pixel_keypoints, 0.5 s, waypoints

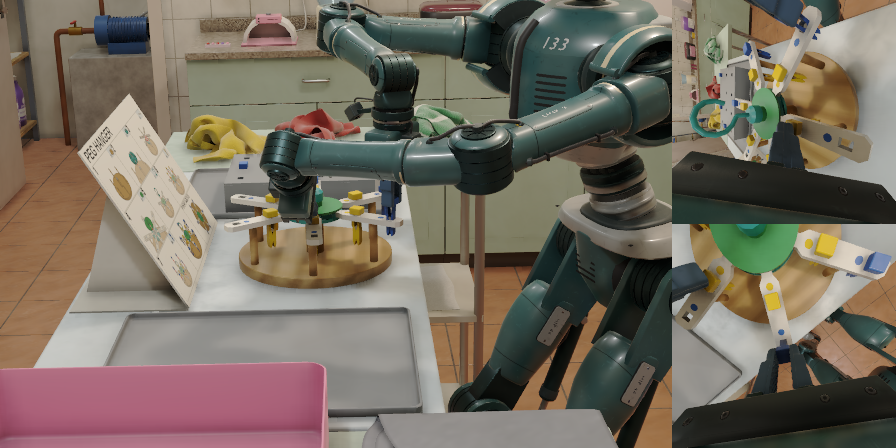R 92 -45 1862, 0 94 33, 50 -29 82, 17. L -42 -26 1856, 18 37 91, -10 93 -35, 0. Base. Camera 697, -3 -95 -32

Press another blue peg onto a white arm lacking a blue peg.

R556391507553496511558491503 L458435501473489500475468501 B500500500
